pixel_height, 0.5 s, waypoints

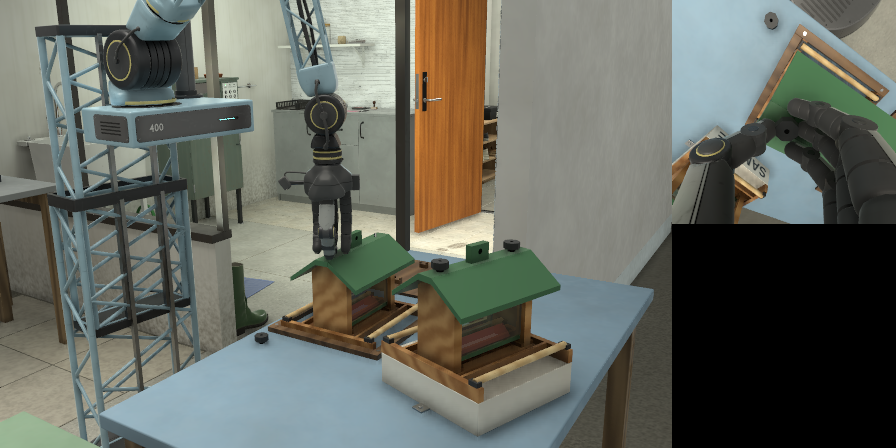R -22 407 1387, 0 100 0, 11 0 99, 22, tips 0 -21 175, 30 13 176, 0 25 179, -30 12 176. Base. Camera 609, -1 25 97, 100 3 0

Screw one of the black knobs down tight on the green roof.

R329244201500633500485t500507498i500503501m500487497r500503500 B500500500
